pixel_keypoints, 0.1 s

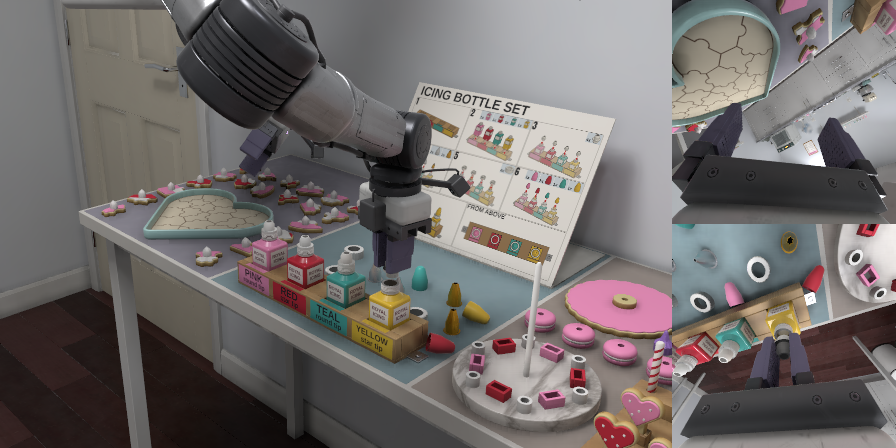R 79 49 1032, 0 93 38, 57 31 -76, 16. L -166 -127 1448, -54 80 -28, 14 -24 -96, 94. Base. Camera 570, 0 -93 -38

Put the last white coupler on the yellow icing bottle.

R560431503548548500561560503 B500500500
